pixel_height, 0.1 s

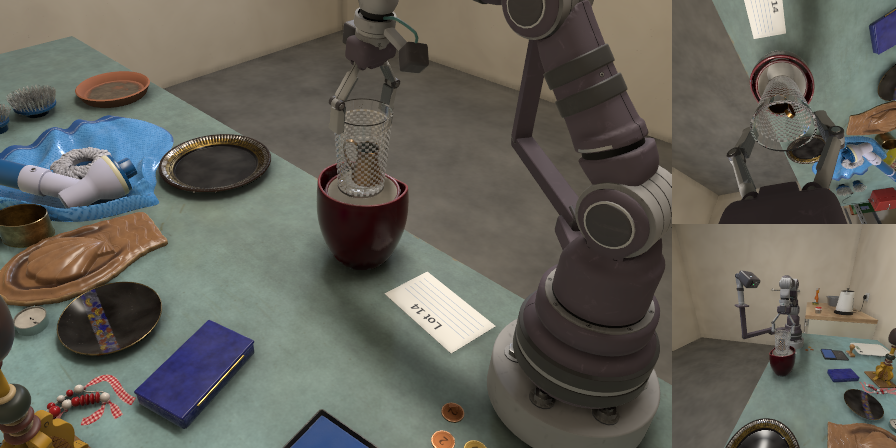R 28 329 665, -10 99 11, -75 0 -66, 72. Camera 550, -1 60 80, 100 1 0

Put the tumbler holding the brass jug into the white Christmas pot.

R361150170500500500492
